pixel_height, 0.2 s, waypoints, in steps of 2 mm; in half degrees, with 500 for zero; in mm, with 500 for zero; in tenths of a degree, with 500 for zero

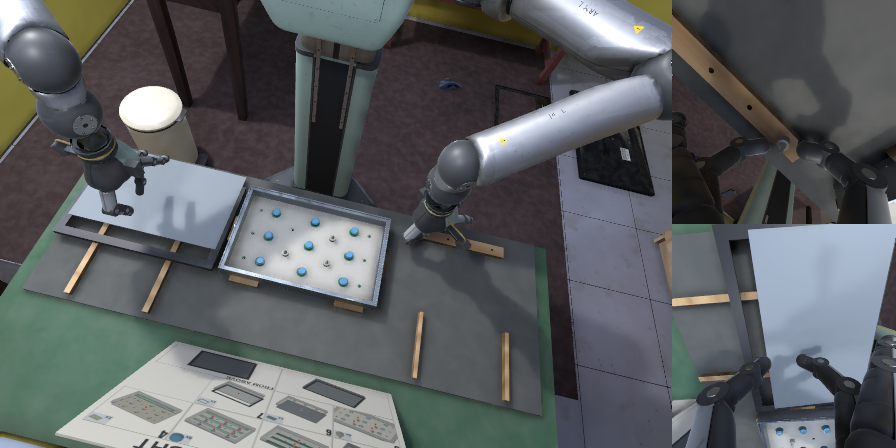R -327 662 387, 0 100 0, 21 0 98, 28, tips 0 -24 145, 23 101 131, 0 22 147, -23 101 131. L 289 748 386, 16 98 8, -87 17 -46, 26, tips 0 22 127, 23 -102 129, 0 -22 131, -23 -103 129. Base. Camera 1608, 9 88 47, 99 -11 0

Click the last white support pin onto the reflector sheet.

R132198473500500500500t500500500i500503498m500500500r500503497 L425233428500500500501t500502501i500500500m500500500r500500500 B500500500
